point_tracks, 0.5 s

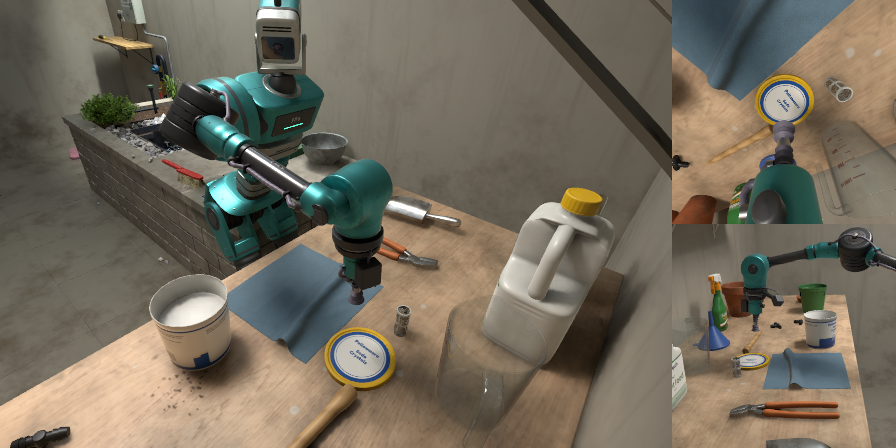R 31 115 556, 1 86 51, 90 -24 38, 40. Camera 505, 4 -84 -54
0: (356.8, 232.1, 0.495)
1: (337.8, 304.9, 0.545)
2: (372.2, 292.4, 0.568)

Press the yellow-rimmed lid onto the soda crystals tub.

0: (362.6, 271.9, 0.503)
1: (343.8, 340.1, 0.553)
2: (379.2, 328.7, 0.572)
